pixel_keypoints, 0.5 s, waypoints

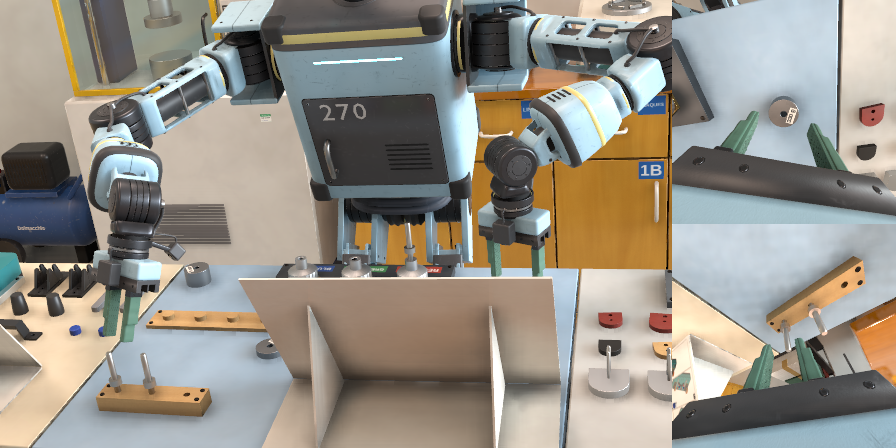R -344 170 1555, -14 99 8, 78 16 -60, 31. L 308 86 1675, 12 91 40, 78 16 -60, 68. Base. Camera 862, -12 -91 -41

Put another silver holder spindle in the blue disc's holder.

R287605499266710498287722498 L675478500 B500500500
